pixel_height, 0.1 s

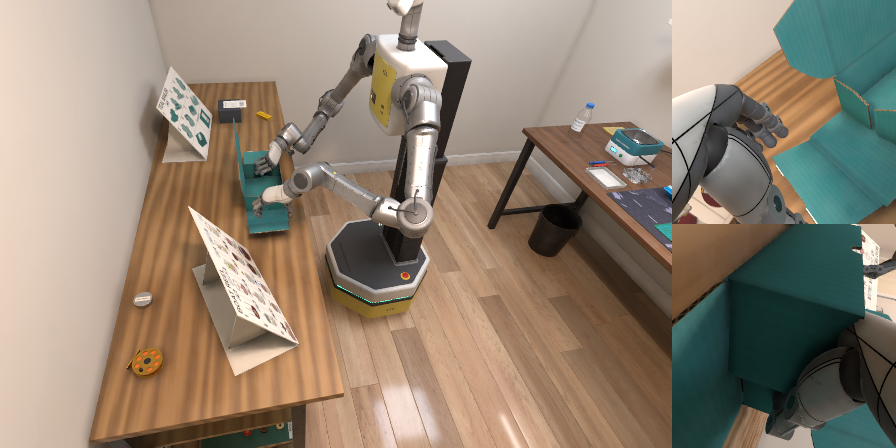R -294 976 1332, -87 46 -19, 20 -3 -98, 0, tips 18 41 122, 20 54 122, 7 49 68, -11 46 60. L -159 893 988, -3 99 17, 100 5 -7, 86, tips 10 1 134, 24 -103 136, 6 -100 135, -12 -99 131. Base. Camera 1022, 4 69 72, 100 -6 0

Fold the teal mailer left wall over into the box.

R252171038498499507500t503527485i505478484m500500500r500500500 L277224101514499503485t502491500i500506499m500511500r500511500 B500500500
